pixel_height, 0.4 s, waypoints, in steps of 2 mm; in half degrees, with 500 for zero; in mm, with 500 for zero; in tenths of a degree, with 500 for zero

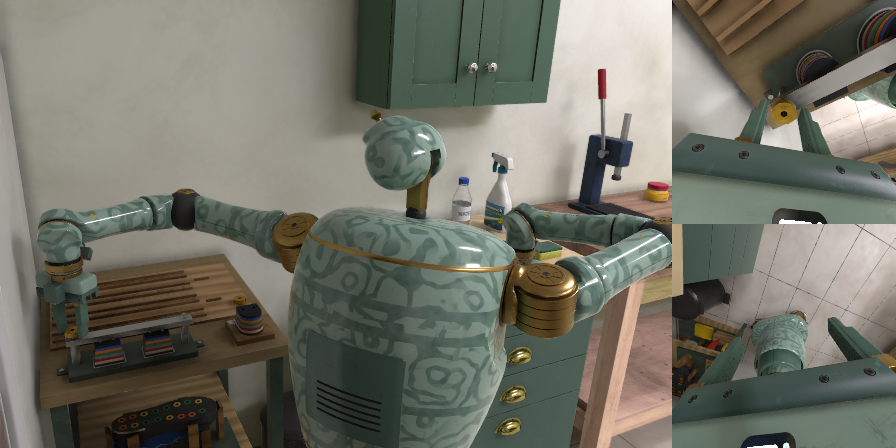R 428 628 1241, 0 100 0, 87 0 -49, 110. L -523 607 1062, 0 100 -1, 95 0 -31, 40. Base. Camera 1564, 1 33 94, 100 -2 0

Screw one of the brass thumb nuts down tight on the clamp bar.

R510306468 L071327478500442500500 B500500500
